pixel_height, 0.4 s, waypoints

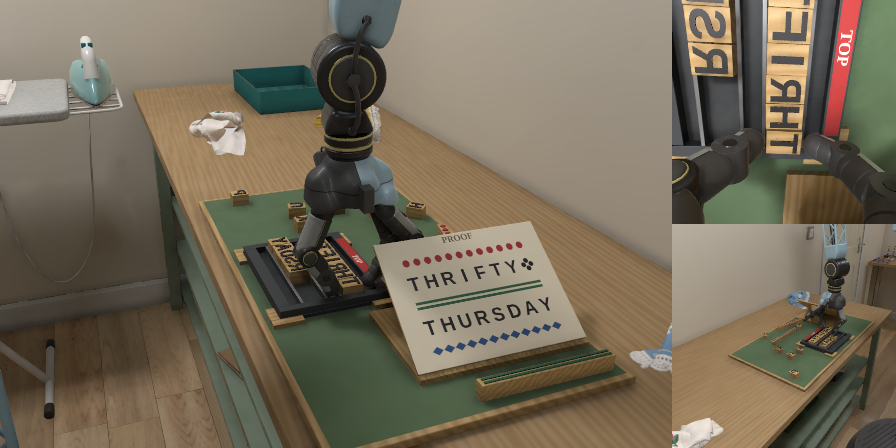R 23 435 784, 3 100 1, 93 -3 35, 32, tips 0 -29 176, 30 123 158, 0 27 178, -30 121 161. Camera 484, 0 41 91, 100 -1 0

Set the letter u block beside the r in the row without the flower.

R350239104500500501501t500500500i500501499m500500500r500504496
